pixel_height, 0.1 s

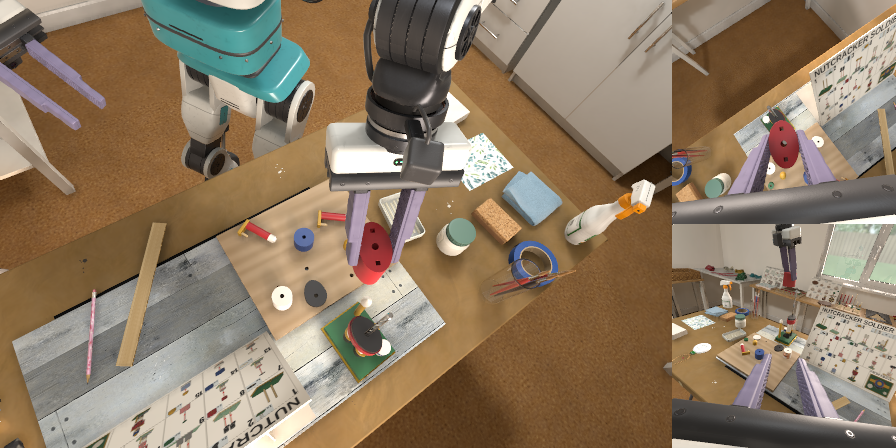R -337 464 393, 80 40 -45, -49 0 -87, 40. L 92 411 159, 3 94 -34, -99 -1 -11, 41. Base. Camera 801, 10 90 43, 99 -11 0

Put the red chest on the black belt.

R082108336500500500500 L391276406499470500490 B500500500
